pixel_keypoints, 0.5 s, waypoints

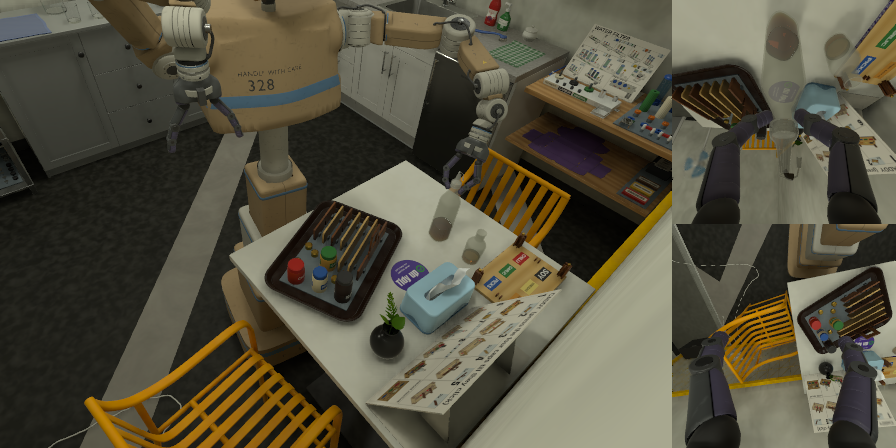R -282 -186 907, -7 69 72, 88 -30 37, 126, tips 0 -74 146, 0 74 147. L 353 -109 1230, -35 89 29, 83 44 -35, 24, tips 0 20 147, 0 -20 147. Base. Camera 1947, 6 -69 -72

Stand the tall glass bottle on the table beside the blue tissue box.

R361296500336383500403361500i500500500 L635387500621446503614441498t500482492i500524489
